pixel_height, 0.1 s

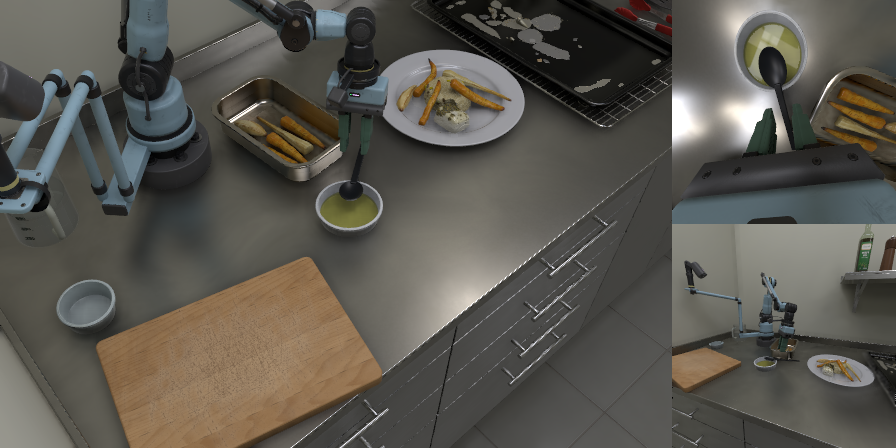R 24 851 912, -4 98 -20, -98 1 21, 26. Camera 942, -1 76 65, 100 1 0

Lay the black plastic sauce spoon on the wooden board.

R355146085499495501500
